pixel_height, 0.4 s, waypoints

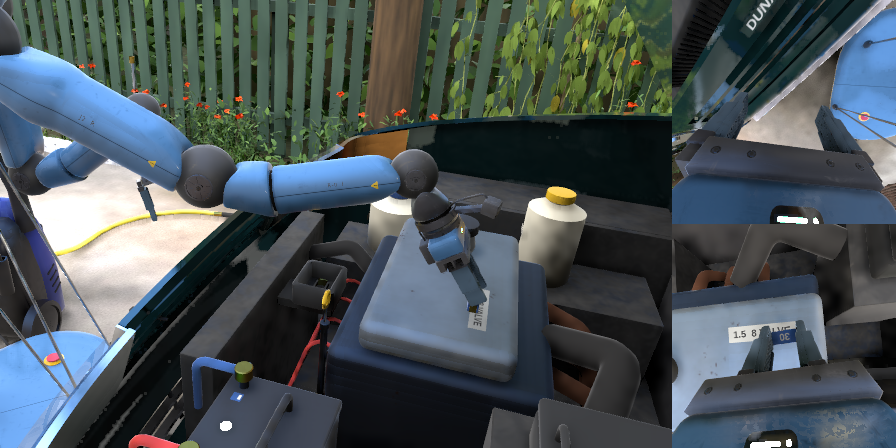R 262 493 771, 55 82 -13, -22 0 -98, 33. L -324 558 1145, 29 95 -8, -91 25 -32, 94. Camera 978, 3 45 89, 100 -7 0

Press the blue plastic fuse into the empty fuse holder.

R473283491500501500467 L176207420
